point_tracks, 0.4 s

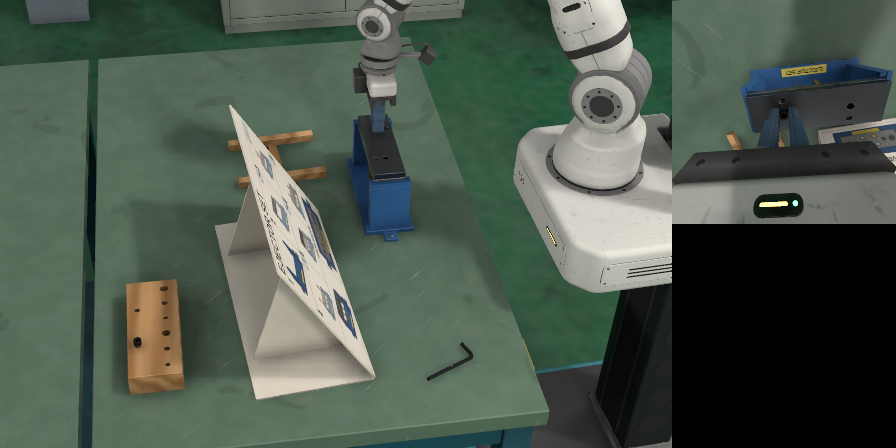R 76 -187 2064, 0 76 66, 12 65 -75, 12. Base. Camera 2195, 1 -75 -66
0: (378.0, 66.3, 1.985)
1: (375.0, 116.5, 2.076)
2: (377.6, 126.5, 2.052)
base: (0.000, 0.000, 0.000)

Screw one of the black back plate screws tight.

0: (378.0, 66.3, 1.985)
1: (379.6, 119.1, 2.070)
2: (372.2, 123.6, 2.059)
